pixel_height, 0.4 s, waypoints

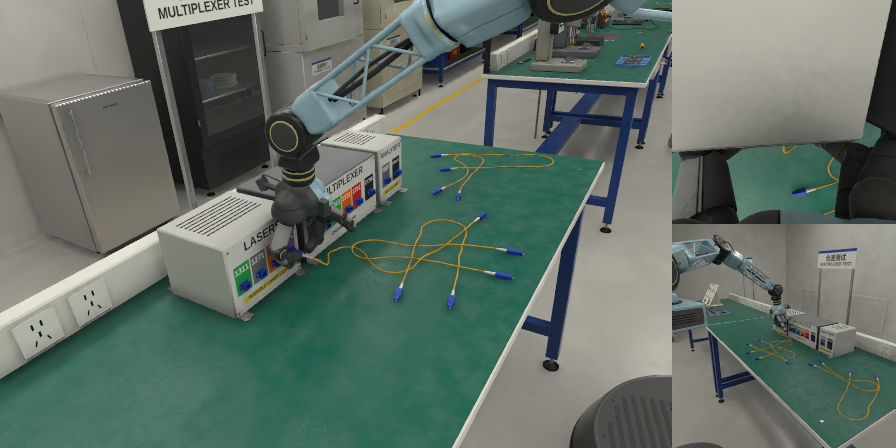R -103 527 891, -6 99 13, 61 -6 79, 22, tips 0 -24 157, 30 125 157, 0 22 160, -30 125 156. Camera 585, -3 46 89, 100 7 0

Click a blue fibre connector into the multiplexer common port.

R311248075500500500499t500500500i500501500m500501500r500500500
